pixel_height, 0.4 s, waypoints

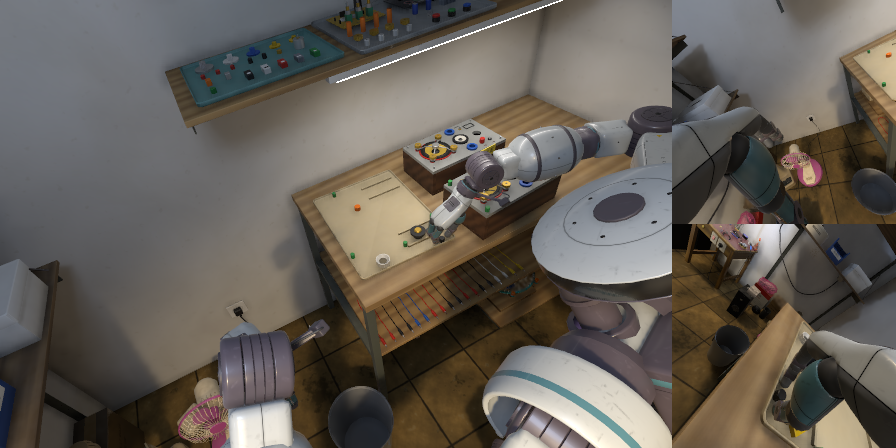R 197 916 838, -9 98 18, -89 0 -45, 12, tips 21 35 153, 23 81 155, 9 55 93. L -232 651 308, 0 100 0, 69 0 -72, 119, tips 21 14 152, 30 -130 154, 6 -130 154. Base. Camera 944, -11 69 72, 99 16 0

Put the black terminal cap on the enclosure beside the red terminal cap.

R441235028500500500490t500506500i500492500m500500500 L265371293 B500500500
